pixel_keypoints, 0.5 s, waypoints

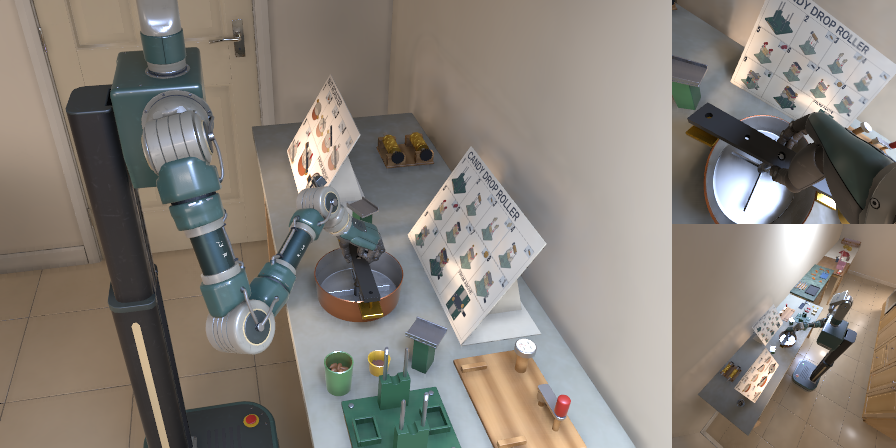R 55 77 1502, -4 72 69, 98 -10 16, 30, tips 16 23 124, 23 68 125, 6 68 125, -10 43 56, -22 41 51. Base. Camera 1048, 0 -82 -58

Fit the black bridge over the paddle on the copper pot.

R526507511515562511529560509t503528491i498486496m500487495r500500500l501500500 B500500500
